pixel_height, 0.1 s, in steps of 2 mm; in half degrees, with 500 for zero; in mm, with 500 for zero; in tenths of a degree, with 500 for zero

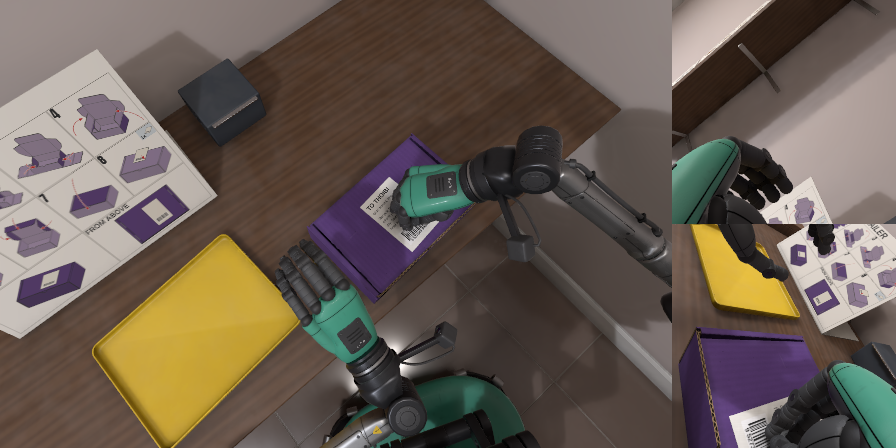R 104 600 196, -6 100 0, -100 -6 2, 0, tips 15 44 121, 23 52 126, 3 49 125, -13 51 122, -27 53 110. L -54 516 113, -57 35 74, 21 94 -28, 42, tips 15 -18 124, 21 -75 125, 4 -76 125, -12 -76 122, -27 -78 109. Base. Camera 1449, -3 95 31, 100 3 0

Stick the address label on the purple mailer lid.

R399210423500500499500t499500501i500501500m500501501l500500500 L308259466500500500500t500500500i500500500m500500500r500500500l500500500 B500500500
